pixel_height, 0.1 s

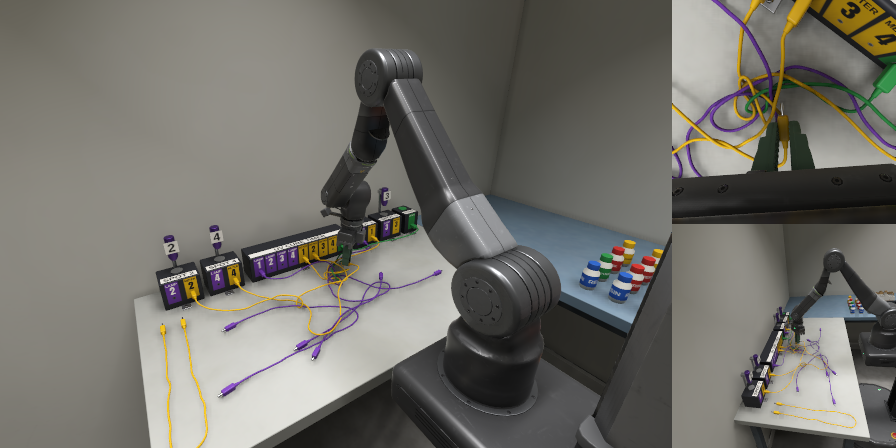R 25 530 916, -11 99 4, 34 0 94, 11. Base. Camera 585, -1 40 91, 100 2 0

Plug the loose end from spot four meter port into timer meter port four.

R345251079501521502489 B500500500
